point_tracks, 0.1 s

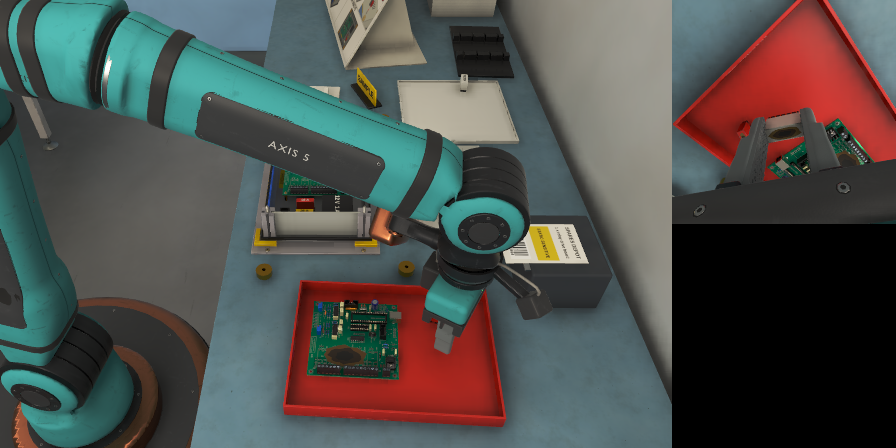R 144 136 725, -1 71 71, -52 60 -61, 30. Camera 671, 0 -71 -70
0: (464.9, 268.4, 0.640)
1: (457.0, 316.5, 0.740)
2: (441.1, 345.1, 0.710)

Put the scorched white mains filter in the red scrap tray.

0: (460.0, 289.8, 0.665)
1: (449.6, 342.2, 0.756)
2: (443.0, 353.5, 0.743)
